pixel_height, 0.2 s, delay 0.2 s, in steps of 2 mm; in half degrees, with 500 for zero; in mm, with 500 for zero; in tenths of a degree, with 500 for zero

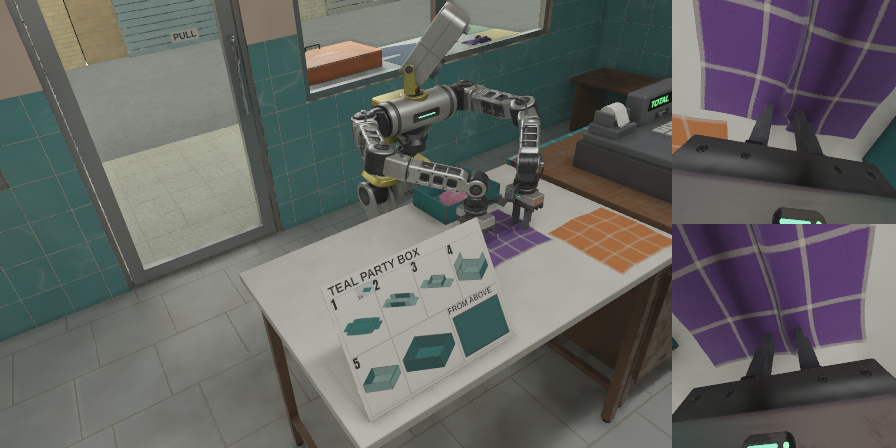R 327 879 1197, 0 100 0, 49 0 -87, 29. L 498 879 1294, 0 100 0, -49 0 87, 29. Base. Camera 1732, -6 54 84, 99 10 0

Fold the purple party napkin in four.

R472245426500500500494 L520222426500500500494 B500500500
